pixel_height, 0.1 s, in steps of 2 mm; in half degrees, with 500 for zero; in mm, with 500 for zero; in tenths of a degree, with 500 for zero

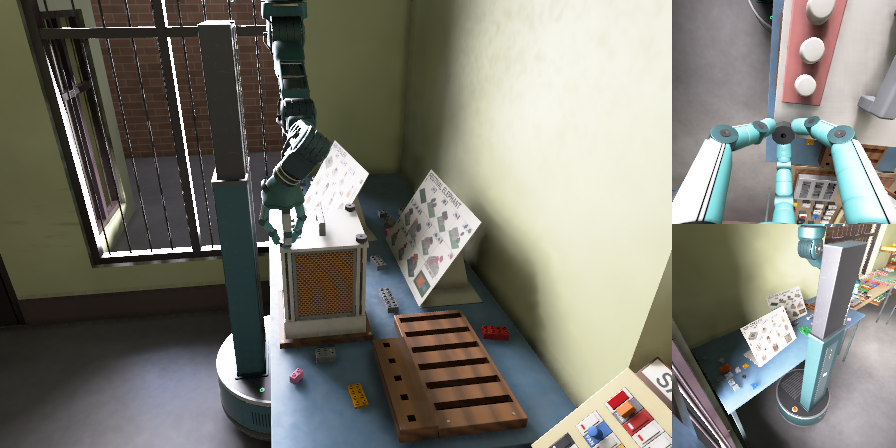R -121 508 941, 0 100 1, 96 1 -28, 22, tips 0 -19 152, 16 9 152, -17 10 152. Base. Camera 1565, 0 44 90, 100 1 0

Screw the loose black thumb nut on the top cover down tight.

R284238529500499500486t500508497i492495496m509494495 B500500500
